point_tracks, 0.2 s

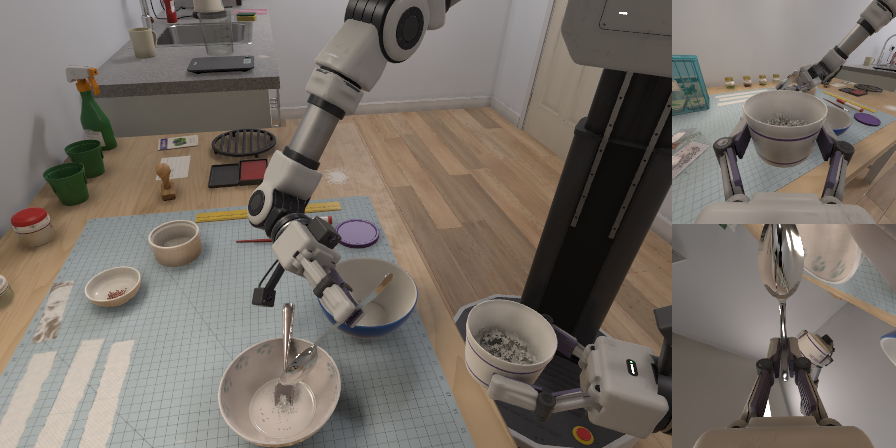R 12 99 499, 47 55 -69, 60 37 71, 9. L 171 132 445, -93 -20 30, 36 -53 77, 76. Camera 514, -1 -82 -57
0: (302.4, 246.9, 0.581)
1: (338.3, 305.6, 0.488)
2: (352.8, 311.2, 0.509)
10: (633.0, 387.4, 0.409)
11: (503.3, 318.2, 0.482)
12: (496.8, 389.2, 0.408)

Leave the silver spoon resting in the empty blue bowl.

0: (302.2, 236.9, 0.572)
1: (341.0, 296.2, 0.483)
2: (351.4, 300.5, 0.498)
10: (632.9, 387.4, 0.409)
11: (502.9, 321.5, 0.478)
12: (497.2, 384.3, 0.412)
